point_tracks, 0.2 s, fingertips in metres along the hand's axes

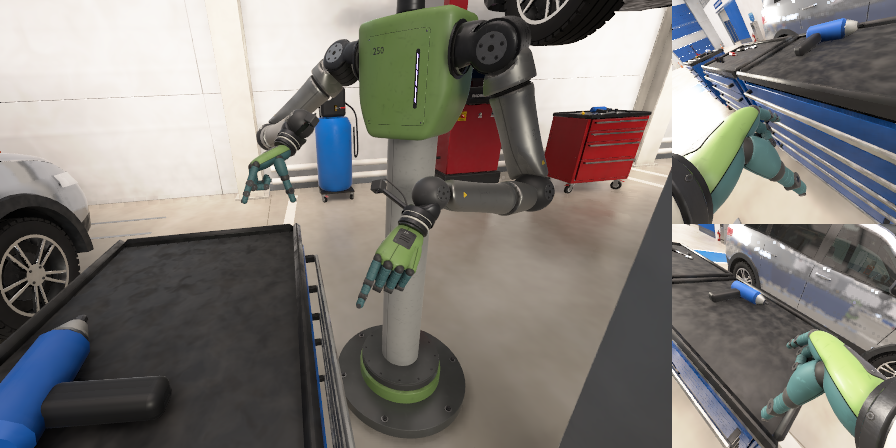R -159 -61 723, 8 100 -1, -86 6 -51, 72, tips 15 -13 123, 15 106 124, 7 44 74, -10 41 66, -21 39 60. L 68 126 593, -35 86 37, 39 -23 89, 74, tips 15 12 123, 16 -111 122, 6 -44 74, -10 -40 66, -22 -39 59. Camera 1163, -4 -92 -40
0: (264.5, 147.3, 0.725)
1: (286.5, 197.1, 0.747)
2: (248.7, 197.8, 0.700)
3 thumb: (0.015, -0.013, 0.123)
4 index: (0.015, 0.106, 0.124)
5 middle: (0.007, 0.044, 0.074)
6 ring: (-0.010, 0.041, 0.066)
7 little: (-0.021, 0.039, 0.060)
10: (396.1, 235.5, 0.548)
11: (376.5, 278.1, 0.635)
12: (362.7, 298.3, 0.551)
13 thumb: (0.015, 0.012, 0.123)
14 index: (0.016, -0.111, 0.122)
15 middle: (0.006, -0.044, 0.074)
16 ring: (-0.010, -0.040, 0.066)
17 little: (-0.022, -0.039, 0.059)

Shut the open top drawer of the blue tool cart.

0: (264.4, 147.3, 0.725)
1: (286.5, 197.1, 0.747)
2: (248.5, 197.8, 0.700)
4 index: (0.015, 0.107, 0.124)
10: (403.2, 225.6, 0.542)
11: (382.5, 270.1, 0.628)
12: (369.6, 289.0, 0.546)
13 thumb: (0.015, 0.012, 0.124)
14 index: (0.015, -0.106, 0.123)
